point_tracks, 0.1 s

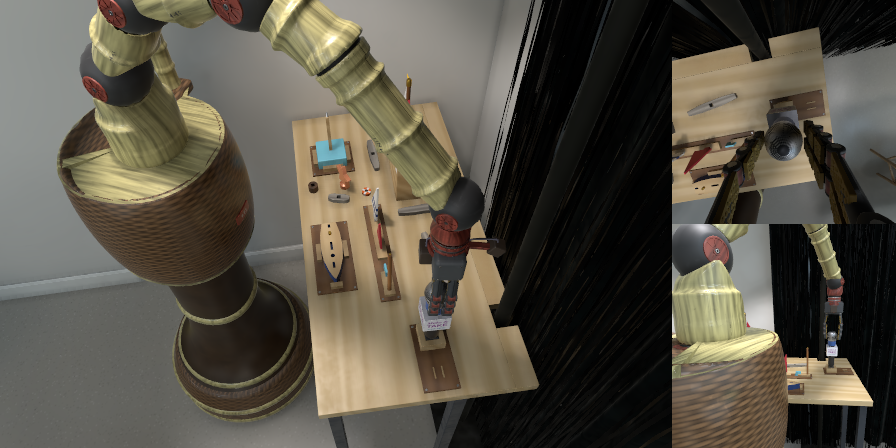R 200 133 986, 7 59 80, -4 81 -59, 58. Camera 1098, -7 -60 -80
0: (444.4, 258.5, 0.890)
1: (436.4, 274.1, 1.009)
2: (439.5, 309.7, 0.963)

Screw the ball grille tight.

0: (444.5, 258.1, 0.889)
1: (427.4, 275.9, 1.007)
2: (449.0, 307.3, 0.964)
